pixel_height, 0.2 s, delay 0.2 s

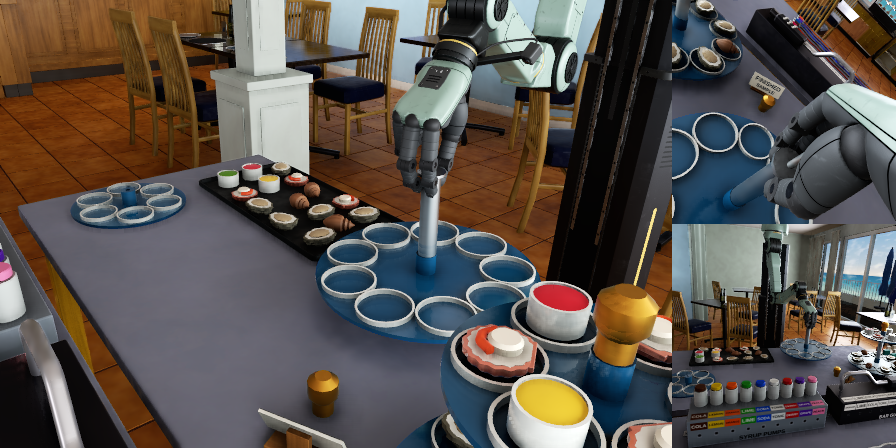R 143 293 779, 1 100 1, -64 1 -76, 18, tips 20 36 148, 31 74 151, 6 73 151, -14 51 67. Base. Camera 517, 1 43 90, 100 -1 0

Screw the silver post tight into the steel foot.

R445174243500496501485t504536485i497480492m500482490r500500500 B500500500
